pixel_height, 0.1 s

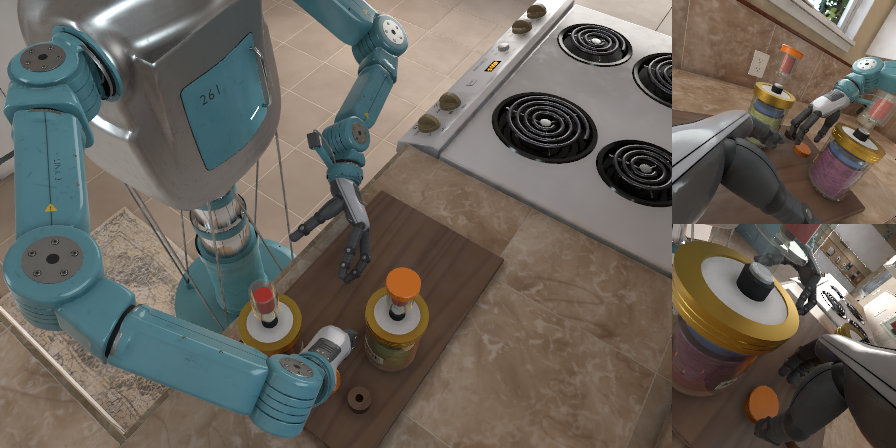R -19 754 278, 0 100 1, 51 0 86, 59, tips 15 10 125, 21 84 126, 4 85 125. L -29 715 463, -60 42 -68, -75 0 66, 96, tips 15 12 123, 21 -101 126, 4 -106 125. Base. Camera 810, 0 80 59, 100 1 0

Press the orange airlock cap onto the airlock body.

R325370055499499500501t500500500i500500500m500500500 L320254095t500499501i500496499m500500501 B500500500
